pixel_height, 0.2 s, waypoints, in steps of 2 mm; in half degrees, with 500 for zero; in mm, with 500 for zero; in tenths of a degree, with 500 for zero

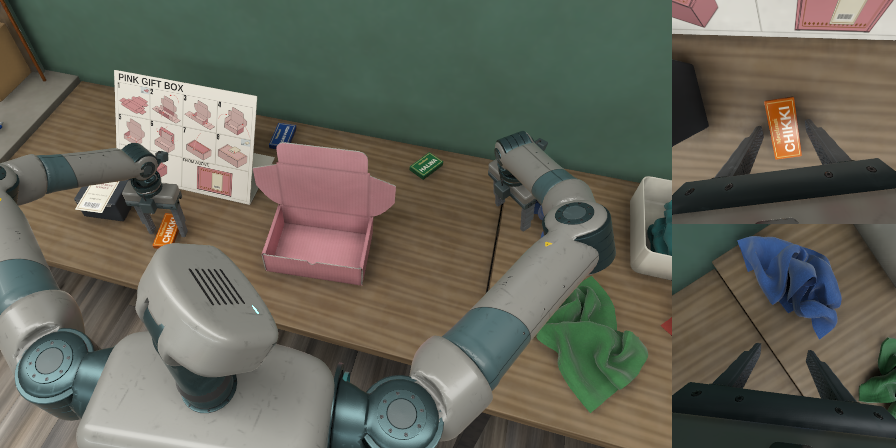R 412 1113 895, 21 97 12, 50 0 -87, 84. L -486 1177 912, 0 100 0, 99 0 -13, 78. Base. Camera 1972, -2 79 62, 100 3 0

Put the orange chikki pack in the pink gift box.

R512212429 L167229397500500500496 B500500500
